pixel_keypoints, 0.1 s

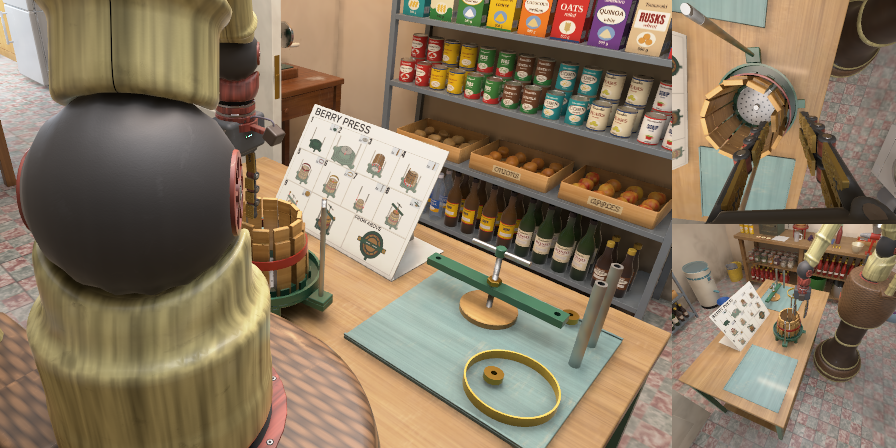R -169 -19 969, -4 87 49, -52 40 -75, 46. Base. Camera 678, 4 -87 -48

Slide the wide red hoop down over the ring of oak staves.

R401391501417474503391498499
